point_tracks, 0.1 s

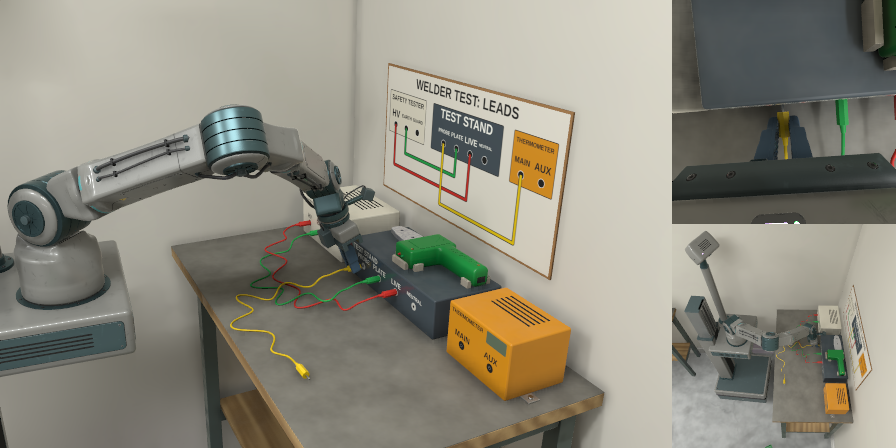R 37 91 1508, 31 82 48, 44 32 -84, 13. Base. Camera 1482, 1 -93 -36
0: (335.0, 219.5, 1.451)
1: (348.3, 261.2, 1.522)
2: (355.1, 266.7, 1.494)
base: (0.000, 0.000, 0.000)

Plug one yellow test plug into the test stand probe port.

0: (339.5, 219.0, 1.454)
1: (354.0, 261.6, 1.520)
2: (358.2, 264.9, 1.503)
